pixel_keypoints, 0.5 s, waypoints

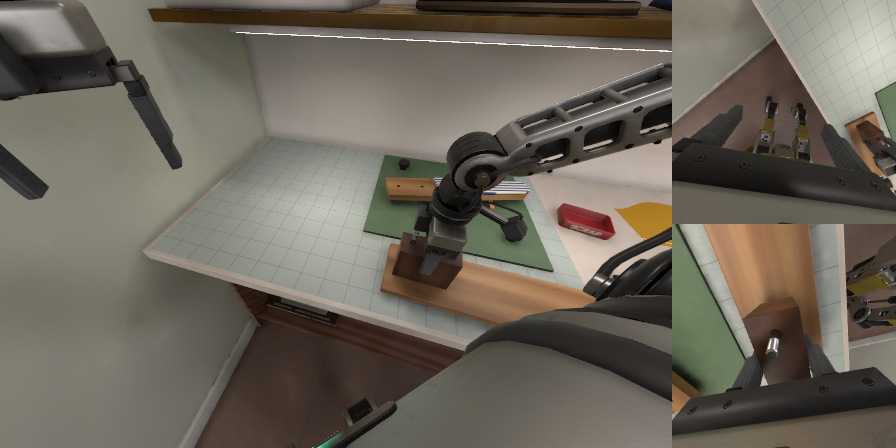R 180 64 442, 0 69 72, -32 69 -65, 50. L -235 -57 228, 0 69 72, 90 -31 30, 110. Base. Camera 440, 0 -69 -72

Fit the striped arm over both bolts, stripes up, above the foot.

R612481499591512541588590452 L137169499
